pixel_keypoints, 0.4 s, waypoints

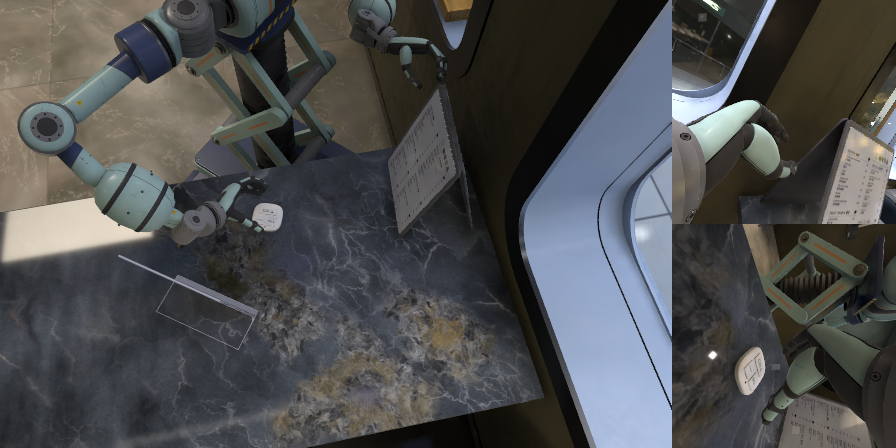R -188 -37 1306, 73 23 65, -9 -90 42, 89, tips 16 -8 124, 21 95 126, 4 96 125, -12 98 121. L 222 -347 1291, 32 94 -11, -92 33 21, 34, tips 15 -22 124, 21 -71 125, 4 -71 125, -12 -72 122. Camera 1998, 0 -41 -91

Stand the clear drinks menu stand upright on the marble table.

R371469469417509477409471476t500514501i500484500m500482500r500482500 L574216501578291501602276500t500502500i500500500m500500500r500500500
